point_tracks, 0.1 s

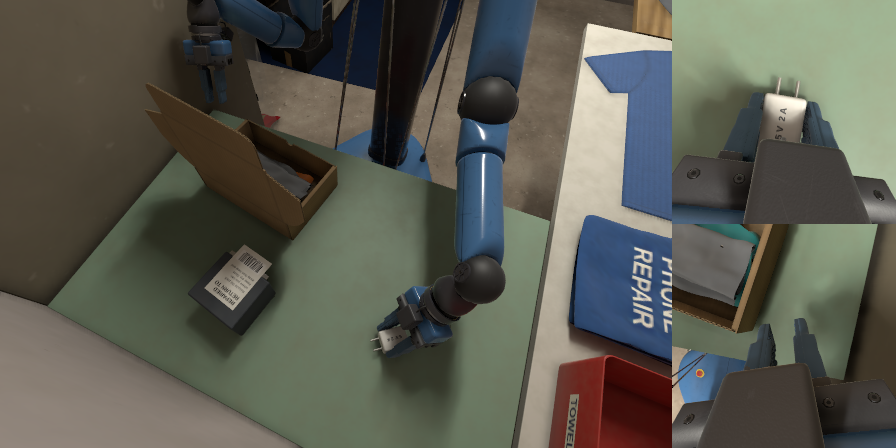R -294 -311 818, -2 85 53, -100 -6 6, 22. L 105 223 647, -51 62 60, -26 -77 58, 41. Base. Camera 702, -2 -47 -88
0: (205.9, 40.5, 0.754)
1: (223.3, 96.5, 0.817)
2: (206.6, 95.9, 0.819)
10: (431.6, 309.3, 0.575)
11: (383.9, 323.3, 0.664)
12: (395.3, 354.1, 0.629)
base: (0.000, 0.000, 0.000)

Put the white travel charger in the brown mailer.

0: (205.9, 40.6, 0.754)
1: (223.3, 96.6, 0.816)
2: (206.6, 95.9, 0.819)
10: (433.6, 308.5, 0.569)
11: (385.7, 324.1, 0.657)
12: (396.2, 352.3, 0.624)
